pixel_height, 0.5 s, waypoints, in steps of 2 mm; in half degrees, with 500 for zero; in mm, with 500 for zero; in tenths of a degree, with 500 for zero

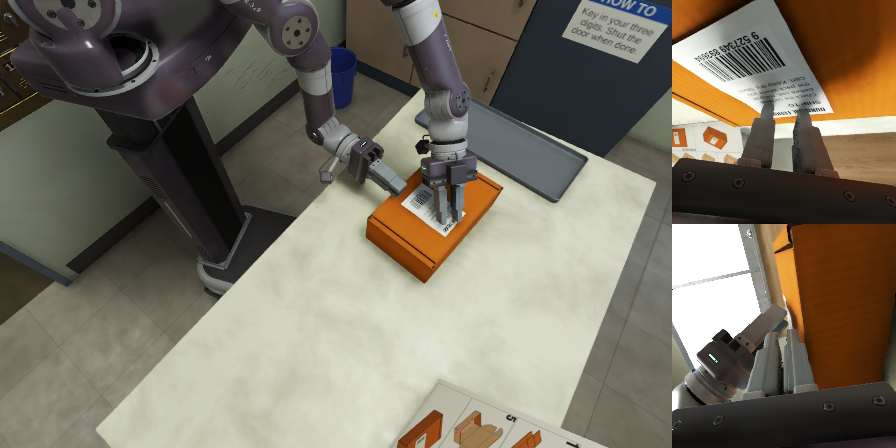R 125 620 453, 73 12 -68, -9 99 8, 9. L 223 620 382, 12 78 -61, 98 0 20, 22. Base. Camera 1519, -1 86 51, 100 1 0

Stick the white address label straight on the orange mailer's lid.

R360196461503500503522 L444210452501500500499 B500500500
